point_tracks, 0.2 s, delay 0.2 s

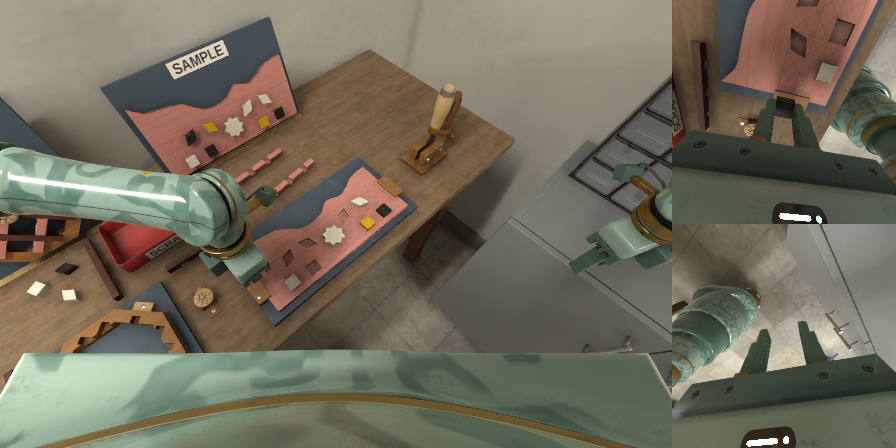R 431 64 509, 0 51 86, 95 -26 15, 38. L -153 81 533, 0 49 87, 68 65 -36, 23. Base. Head 0 60. Camera 586, 0 -50 -87
0: (654.7, 224.9, 0.405)
1: (575.5, 265.4, 0.504)
2: (603.7, 255.8, 0.513)
10: (228.1, 239.0, 0.428)
11: (256.0, 277.3, 0.525)
12: (242.1, 260.4, 0.541)
base: (0.000, 0.000, 0.000)
head: (0.000, 1.051)

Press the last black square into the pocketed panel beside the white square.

0: (654.9, 225.0, 0.405)
1: (575.3, 265.5, 0.504)
2: (603.8, 255.9, 0.513)
10: (293.7, 226.3, 0.446)
11: (305.3, 261.2, 0.547)
12: (298.5, 253.7, 0.555)
